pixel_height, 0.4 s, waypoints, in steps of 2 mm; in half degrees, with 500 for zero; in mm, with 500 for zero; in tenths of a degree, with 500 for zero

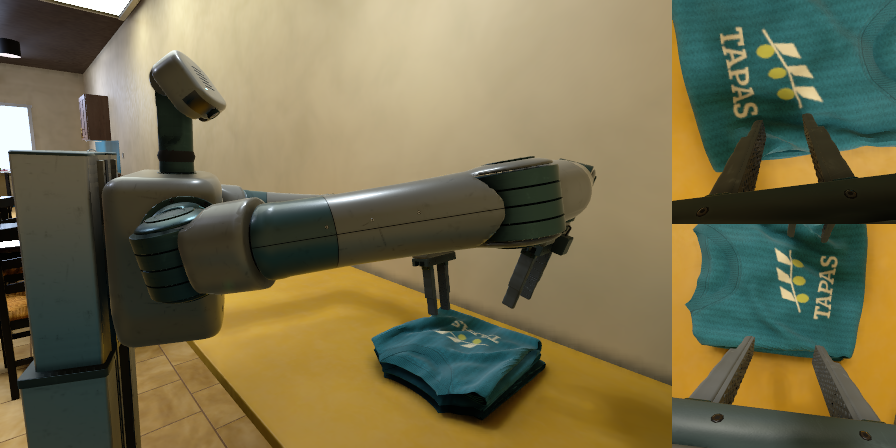R 399 281 734, -16 97 18, 75 0 66, 71. L 282 380 894, 13 98 -16, -76 0 -65, 46. Base. Camera 1293, 1 18 98, 100 -3 0

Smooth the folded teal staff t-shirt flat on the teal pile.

R517295506 L442317445 B500500500
